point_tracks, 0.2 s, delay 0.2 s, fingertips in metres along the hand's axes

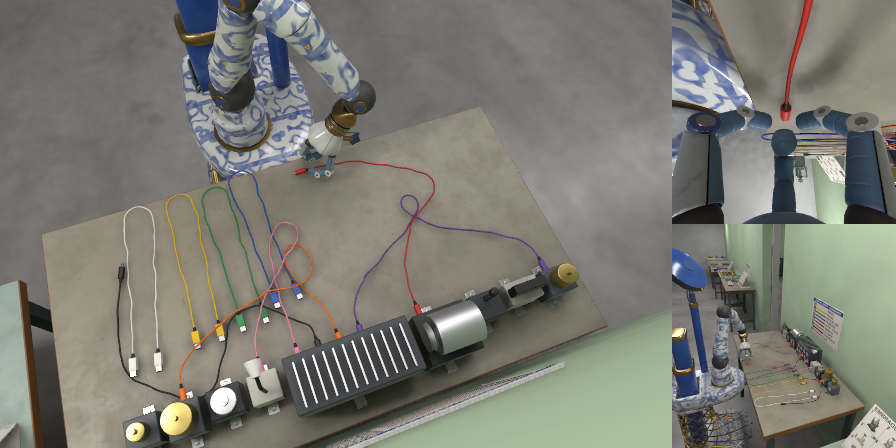R -82 -151 1215, -53 51 68, -7 77 -64, 28, tips 0 -23 133, 20 11 133, 18 -10 95. Base. Camera 1086, 2 -40 -92
0: (327.2, 134.3, 1.134)
1: (303.9, 157.6, 1.230)
2: (301.7, 170.7, 1.199)
3 thumb: (0.000, -0.023, 0.133)
4 index: (0.020, 0.011, 0.133)
5 middle: (0.018, -0.010, 0.095)
base: (0.000, 0.000, 0.000)

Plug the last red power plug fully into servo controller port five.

0: (321.0, 139.6, 1.146)
1: (298.3, 162.7, 1.242)
2: (296.4, 175.6, 1.211)
